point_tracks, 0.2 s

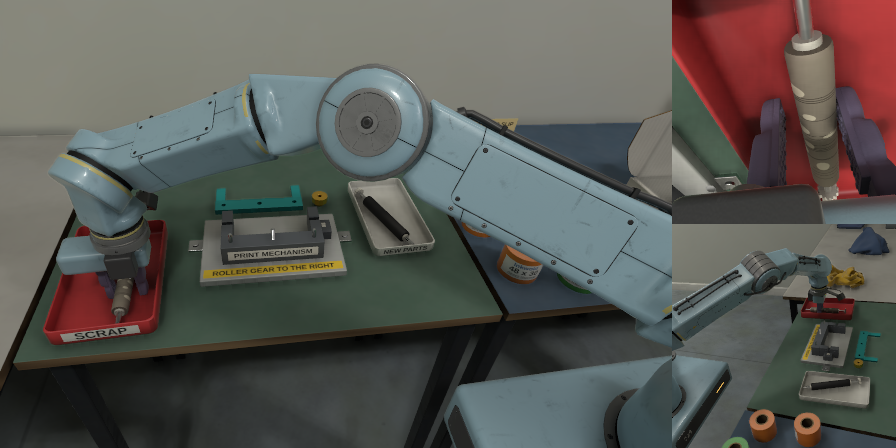R -283 89 635, -6 77 64, -98 9 -20, 30. Camera 510, 7 -77 -64
0: (115.6, 220.2, 0.559)
1: (155.6, 282.9, 0.640)
2: (118.4, 287.2, 0.630)

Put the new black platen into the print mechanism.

0: (112.9, 212.2, 0.550)
1: (153.9, 276.7, 0.632)
2: (116.2, 280.9, 0.622)
